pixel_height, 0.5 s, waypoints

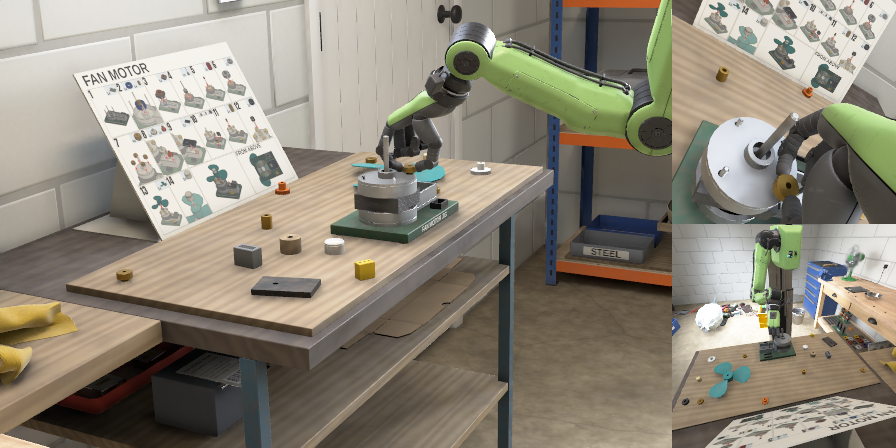R 102 391 1560, -1 100 0, -72 0 70, 5, tips 9 33 107, 25 61 109, 6 45 70, -10 42 62. Base. Camera 491, -1 29 96, 100 4 0

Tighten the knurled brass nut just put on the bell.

R409172099500500501495t511503497i494496497m500500500r500500499 B500500500
